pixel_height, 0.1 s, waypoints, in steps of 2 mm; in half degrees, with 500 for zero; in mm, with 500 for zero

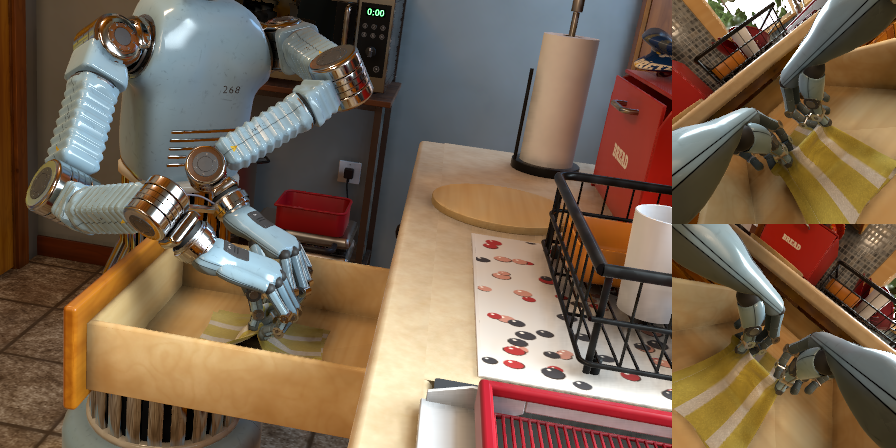R -51 531 1061, -1 100 7, 99 0 11, 0, tips 17 77 124, 26 91 127, 7 93 126, -11 90 122, -28 93 106. L -41 534 1147, -3 100 -6, -91 0 41, 0, tips 18 -82 122, 25 -95 129, 7 -95 127, -11 -90 123, -28 -93 107. Camera 1302, 4 32 95, 99 -11 0

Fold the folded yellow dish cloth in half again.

R237299401500500500500t502516494i496488495m499494498r500500500l500501500 L249279399500499500500t500489494i496518493m499508497r500500500l500499500
